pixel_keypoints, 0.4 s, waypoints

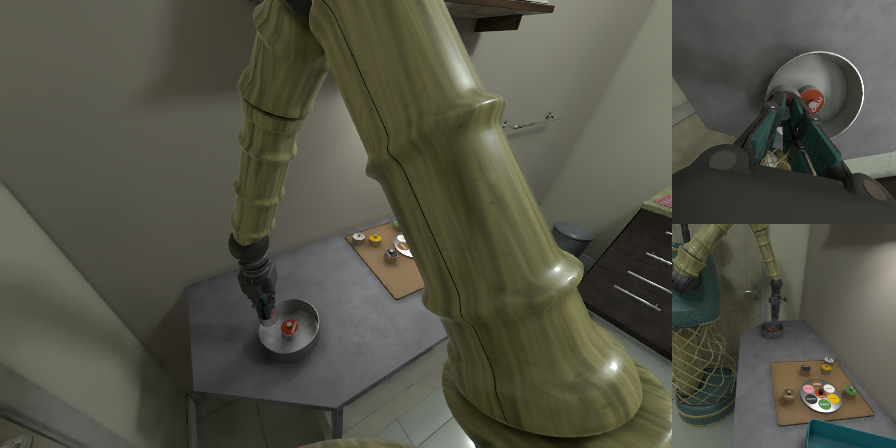R -193 229 682, 0 81 58, 100 3 -3, 9. Base. Camera 719, 0 -81 -58

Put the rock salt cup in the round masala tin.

R425595543429635538436636539 B500500500
